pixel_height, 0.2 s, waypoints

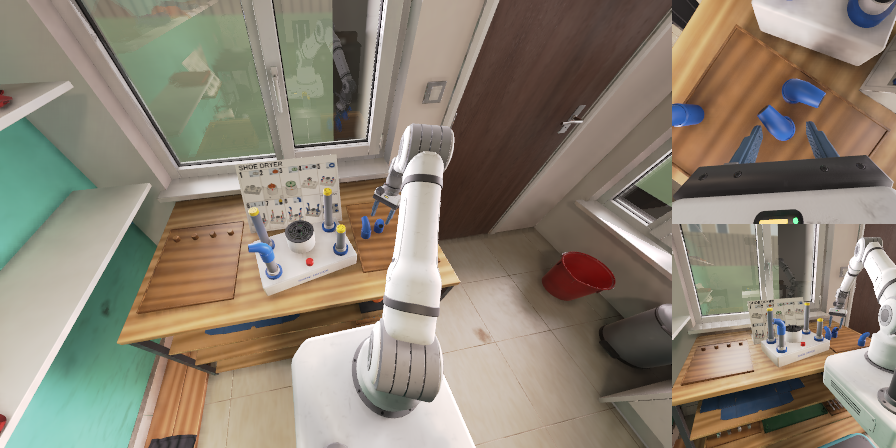R 190 700 651, -22 95 -24, -75 0 66, 62. Base. Head -12 49. Camera 790, 0 75 66, 100 0 0

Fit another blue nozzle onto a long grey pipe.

R378222054500500500500 B500500500
